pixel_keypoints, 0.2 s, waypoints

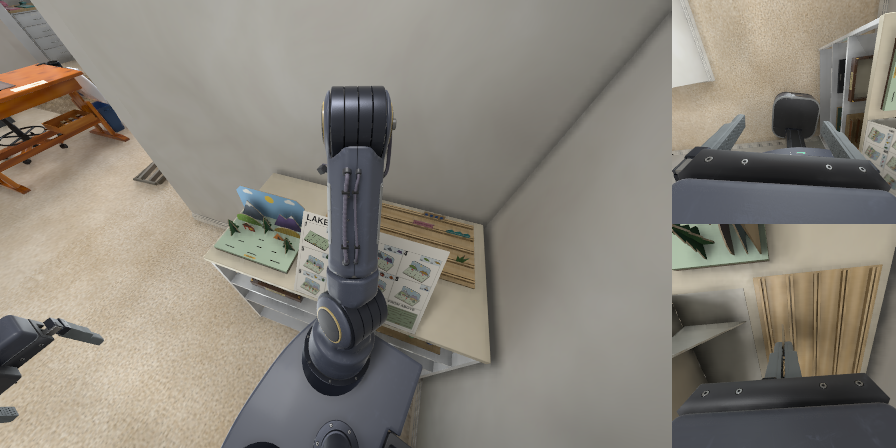R 35 -57 806, 0 62 78, 34 -74 58, 2. L -460 243 364, 0 62 78, 53 -66 53, 110. Base. Head -58 52. Camera 1589, 0 -62 -79

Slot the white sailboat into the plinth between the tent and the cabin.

R493435488494475493494472486 L130706500262665500166787500 B500500500
